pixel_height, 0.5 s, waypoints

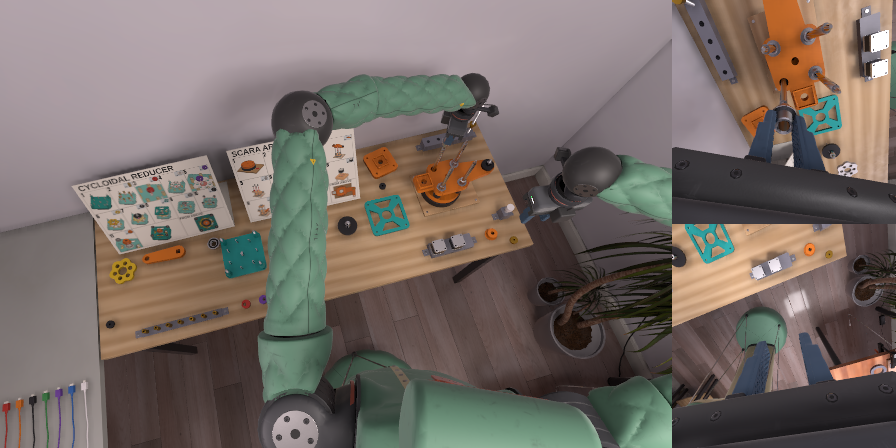R 449 808 322, 0 100 -1, 99 0 13, 35. L 345 1005 661, 0 100 0, -26 0 -96, 20. Base. Camera 1329, 0 94 35, 100 0 0

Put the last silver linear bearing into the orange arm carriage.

R533216521 L447139312500500500480 B500500500
